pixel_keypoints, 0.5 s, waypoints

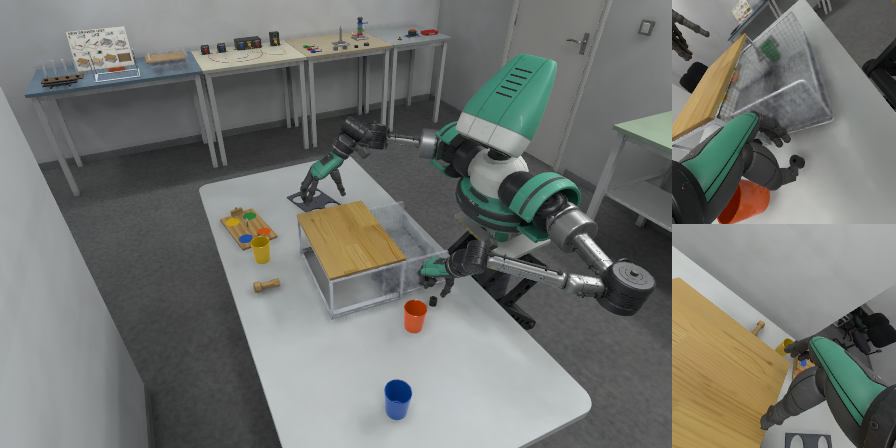R -33 -82 1305, 2 81 59, -92 25 -31, 96, tips 15 -12 123, 21 106 124, 4 106 125, -13 107 122, -28 104 102. L 283 182 1220, 2 80 60, 64 45 -62, 37, tips 15 -21 124, 24 -73 126, 6 -73 125, -10 -40 66, -21 -39 60. Base. Camera 930, -2 -81 -59

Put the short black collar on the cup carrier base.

R487406500 L601556506605613503587594507t500501500i500499500m500499500r500500500l500501501 B501500500
